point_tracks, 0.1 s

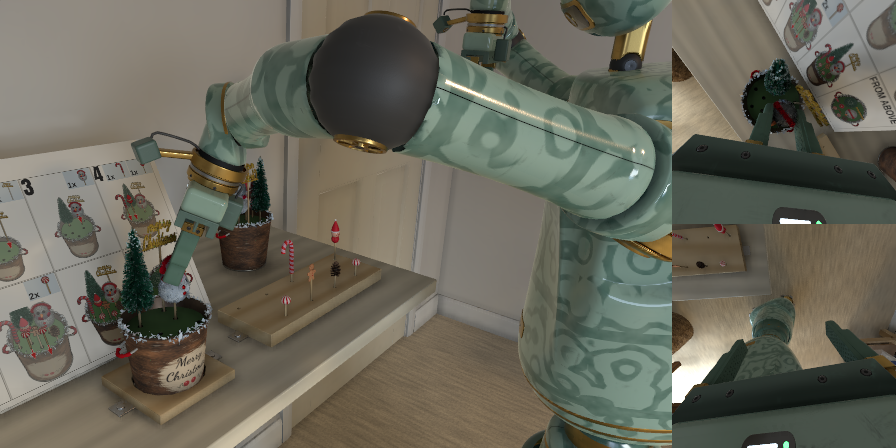R 250 -214 974, -5 94 34, 45 -28 85, 110. L -201 55 682, -43 87 24, -16 -33 93, 29. Camera 1289, 5 -94 -34
0: (483.8, 32.8, 0.934)
1: (465.4, 107.3, 0.919)
2: (482.0, 100.3, 1.030)
10: (210.5, 182.0, 0.654)
11: (177.1, 259.5, 0.705)
12: (172.6, 275.3, 0.660)

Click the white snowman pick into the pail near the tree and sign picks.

0: (483.5, 32.9, 0.934)
1: (465.2, 107.4, 0.919)
2: (481.7, 100.4, 1.030)
10: (209.9, 183.0, 0.654)
11: (176.1, 265.0, 0.692)
12: (174.3, 271.6, 0.674)
